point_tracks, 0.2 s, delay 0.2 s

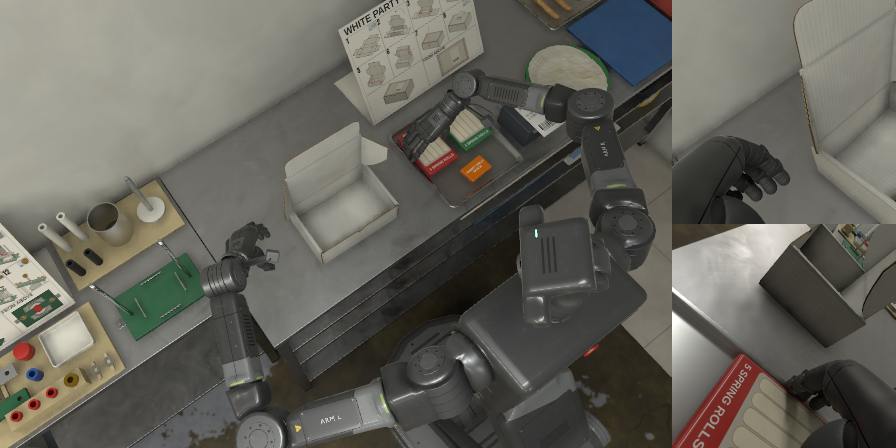R 258 -216 1630, 0 34 94, -81 55 -19, 96, tips 16 -6 125, 21 107 124, 4 106 125, -13 104 121, -28 105 102. L -158 61 1359, 37 27 89, 24 90 -37, 64, tips 15 -7 124, 21 -86 125, 4 -86 126, -12 -86 121, -28 -89 109. Base. Camera 2261, -5 -40 -91
0: (435.1, 123.2, 1.517)
1: (444.7, 134.0, 1.641)
2: (411.8, 155.9, 1.619)
3: (0.016, -0.006, 0.125)
4: (0.021, 0.107, 0.124)
5: (0.004, 0.106, 0.125)
6: (-0.013, 0.104, 0.121)
7: (-0.028, 0.105, 0.102)
10: (239.5, 236.5, 1.252)
11: (269.9, 266.3, 1.343)
12: (262.8, 233.0, 1.374)
13: (0.015, -0.007, 0.124)
14: (0.021, -0.086, 0.125)
15: (0.004, -0.086, 0.126)
16: (-0.012, -0.086, 0.121)
17: (-0.028, -0.089, 0.109)
base: (0.000, 0.000, 0.000)

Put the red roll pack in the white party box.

0: (435.8, 119.2, 1.497)
1: (443.5, 131.8, 1.620)
2: (414.1, 151.0, 1.600)
3: (0.015, 0.006, 0.126)
4: (0.021, 0.103, 0.126)
5: (0.005, 0.100, 0.125)
6: (-0.013, 0.101, 0.122)
7: (-0.028, 0.106, 0.102)
10: (239.4, 236.4, 1.252)
11: (269.9, 266.3, 1.343)
12: (262.8, 232.9, 1.375)
13: (0.016, -0.007, 0.124)
16: (-0.012, -0.087, 0.122)
